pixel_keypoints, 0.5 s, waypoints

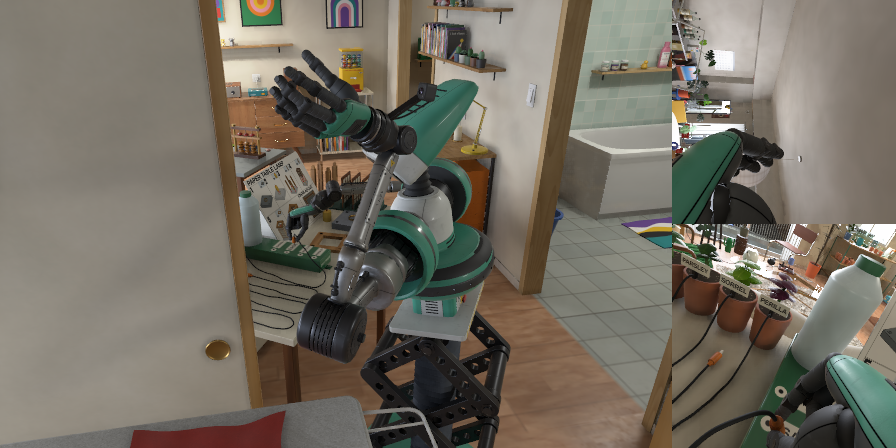R -147 49 1757, -19 96 22, -93 -25 29, 1, tips 15 36 123, 16 60 125, 7 45 62, -10 43 56, -22 42 51. L -51 -222 697, -72 -64 -25, 17 -52 84, 96, tips 15 12 123, 21 -106 124, 4 -106 125, -13 -107 122, -28 -104 102. Base. Camera 891, -3 -91 -42

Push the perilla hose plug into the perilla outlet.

R473471522466519504463519504t502512496i502488496m500500500r500500500l501500500 L523352500472251500453281500t500500500 B500500500
